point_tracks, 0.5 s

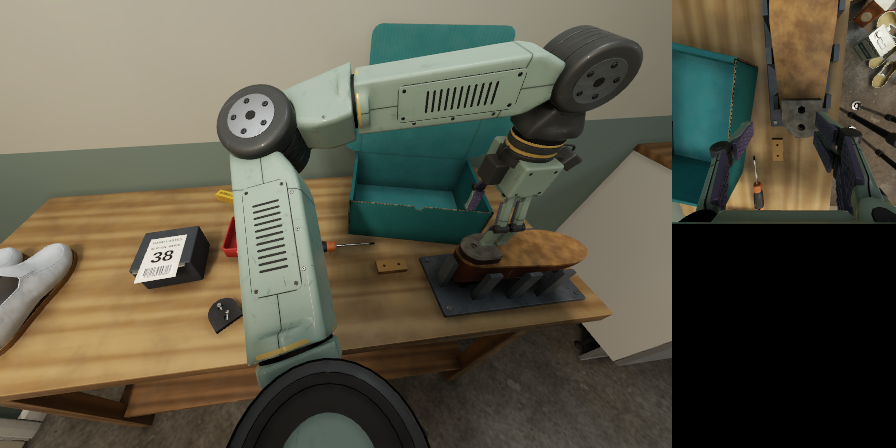R 273 -8 450, 4 65 76, 8 75 -65, 76. Base. Head -4 46. Camera 499, 0 -69 -72
0: (516.5, 165.0, 0.359)
1: (470.6, 200.9, 0.482)
2: (495.5, 239.5, 0.419)
base: (0.000, 0.000, 0.000)
head: (-0.068, 0.804)

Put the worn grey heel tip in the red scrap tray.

0: (530.0, 180.4, 0.354)
1: (478.1, 216.0, 0.474)
2: (507.2, 255.9, 0.408)
head: (-0.071, 0.802)
